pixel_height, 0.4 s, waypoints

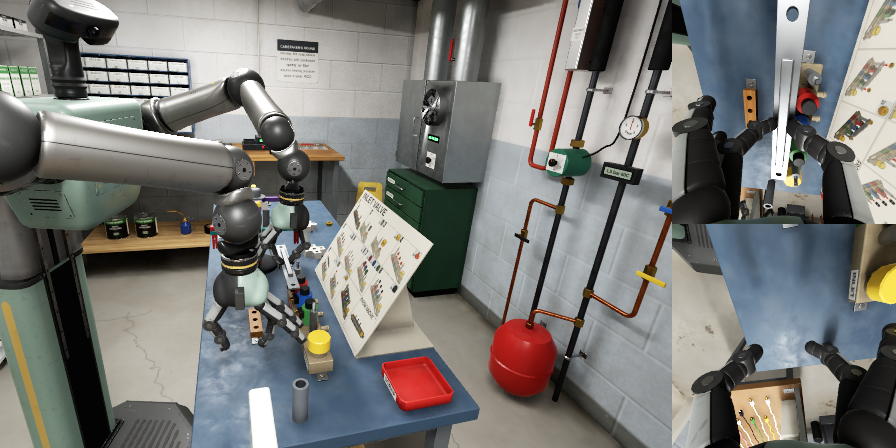R -146 445 577, 1 100 0, 98 -1 19, 49, tips 0 -34 144, 23 103 129, 0 32 146, -23 103 129. L -101 413 859, -6 100 -1, 96 6 26, 8, tips 0 11 143, 23 -82 144, 0 -15 147, -23 -78 145. Base. Camera 564, 2 35 94, 100 -5 0

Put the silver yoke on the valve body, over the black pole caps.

R243339119500500500499t500500500i500499501m500500500r500499500 L300266145500500500492t500471482i500500500m500547465r500500500 B500499500
